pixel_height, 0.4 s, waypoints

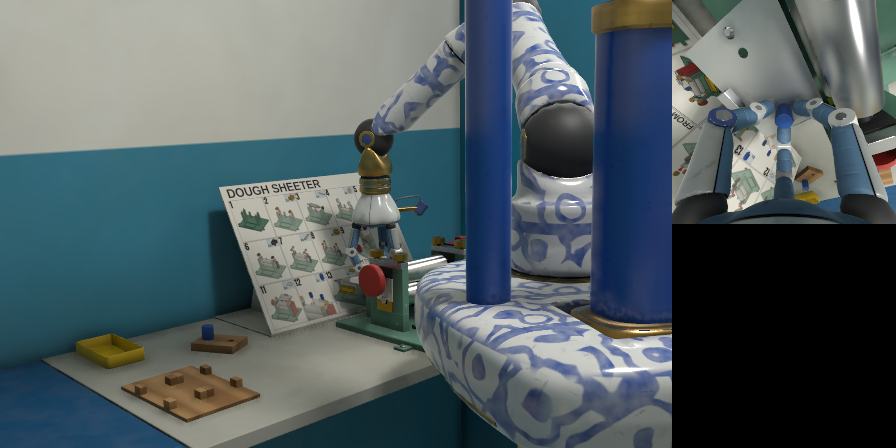R 71 308 1423, 1 100 0, -32 0 -95, 26, tips 0 -21 147, 18 10 147, -18 11 146. Base. Camera 407, 0 15 99, 100 3 0

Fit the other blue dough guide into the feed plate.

R367241157500500500506t500497500i503502500m497502500 B500500500
